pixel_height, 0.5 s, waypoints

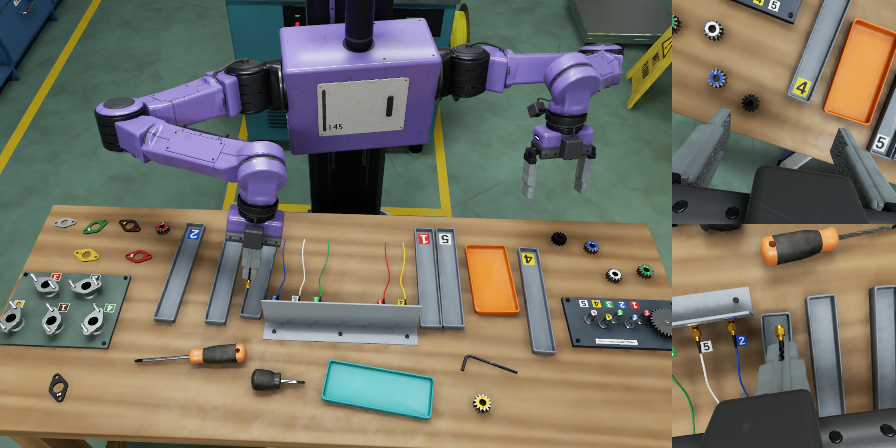R -159 847 574, -17 93 -34, -98 -17 2, 3. L 419 796 729, 4 93 -37, -99 0 -12, 94. Base. Camera 950, 0 78 63, 100 0 0

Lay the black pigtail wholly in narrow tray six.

R252282052500499500497 L553187154 B500500500
